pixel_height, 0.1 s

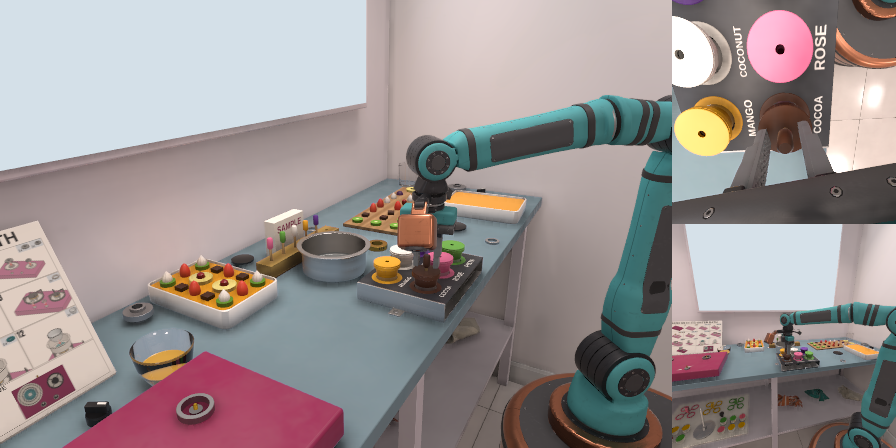R 186 419 932, 0 100 0, 93 0 -37, 31. Base. Camera 524, -1 33 94, 100 2 0

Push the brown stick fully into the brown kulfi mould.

R426259107500500500505 B500500500
